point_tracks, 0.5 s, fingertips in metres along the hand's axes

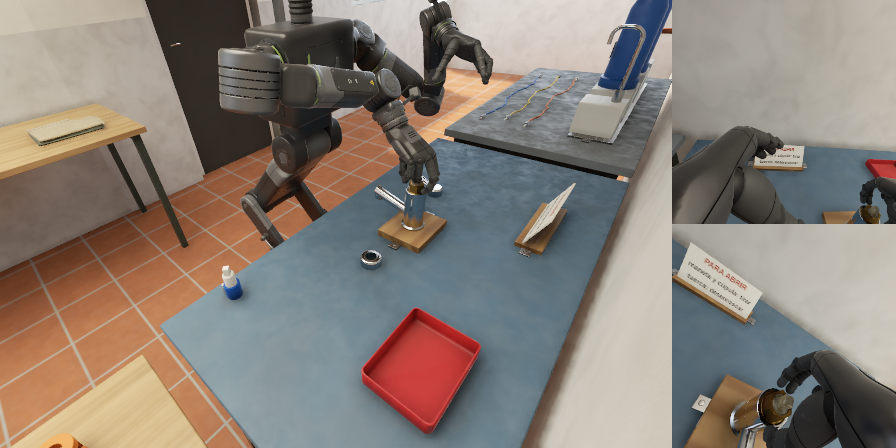R 189 -97 778, 8 79 61, 65 42 -63, 47, tips 15 16 125, 23 78 125, 6 78 125, -10 40 66, -22 39 60. L 314 -377 839, -25 96 -13, -86 -15 48, 96, tips 15 12 123, 21 -106 124, 4 -106 125, -13 -107 122, -28 -104 102. Base. Camera 546, -7 -80 -60
0: (418.9, 133.1, 0.706)
1: (403.9, 177.1, 0.800)
2: (426.7, 186.8, 0.757)
3 thumb: (0.015, 0.016, 0.125)
4 index: (0.023, 0.078, 0.125)
5 middle: (0.006, 0.078, 0.125)
6 ring: (-0.010, 0.040, 0.066)
7 little: (-0.022, 0.039, 0.060)
10: (467.9, 32.9, 0.854)
11: (435.7, 76.2, 0.867)
12: (483.3, 73.3, 0.811)
13 thumb: (0.015, 0.012, 0.123)
14 index: (0.021, -0.106, 0.124)
15 middle: (0.004, -0.106, 0.125)
16 ring: (-0.013, -0.107, 0.122)
17 little: (-0.028, -0.104, 0.102)
base: (0.000, 0.000, 0.000)

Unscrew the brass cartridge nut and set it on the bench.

0: (419.3, 133.7, 0.707)
1: (417.4, 175.5, 0.804)
2: (412.4, 189.6, 0.755)
7 little: (-0.021, 0.039, 0.060)
10: (467.9, 32.7, 0.854)
11: (435.7, 75.9, 0.867)
12: (483.4, 73.0, 0.810)
